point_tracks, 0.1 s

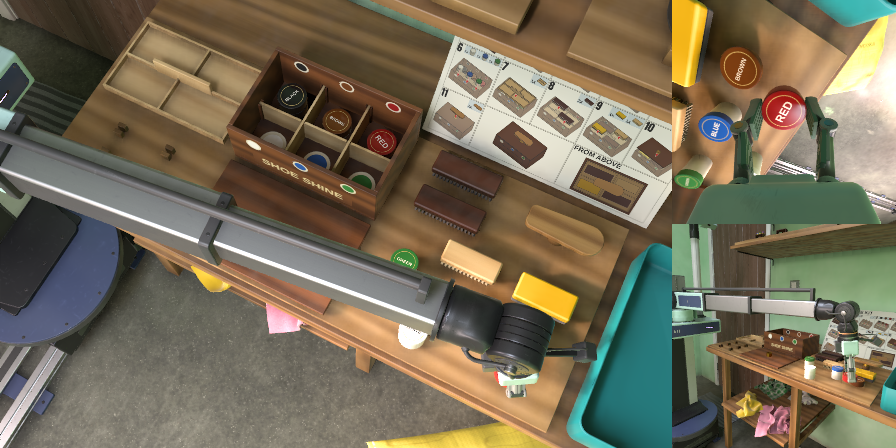R 267 221 1160, 17 35 92, 5 93 -36, 50. Base. Camera 1236, -2 -36 -93
0: (515.1, 353.9, 1.050)
1: (508.2, 346.2, 1.173)
2: (514.4, 392.7, 1.148)
base: (0.000, 0.000, 0.000)

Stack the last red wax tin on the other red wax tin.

0: (498.5, 312.9, 1.041)
1: (492.9, 313.2, 1.162)
2: (499.4, 350.6, 1.142)
